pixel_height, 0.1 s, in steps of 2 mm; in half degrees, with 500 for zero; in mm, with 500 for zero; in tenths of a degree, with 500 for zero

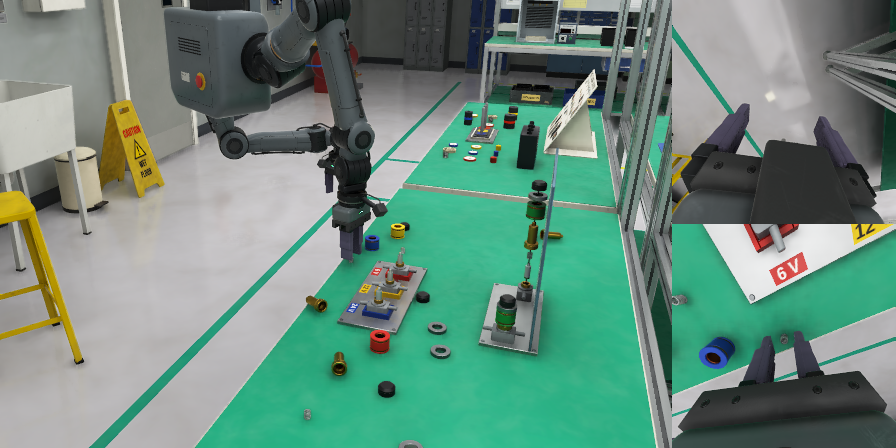R 39 638 1353, 0 100 0, -57 0 -82, 29. L 11 763 2108, 0 100 0, 62 0 -78, 94. Base. Camera 1468, 0 39 92, 100 0 0

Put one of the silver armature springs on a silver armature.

R350254409500500500500 B500500500
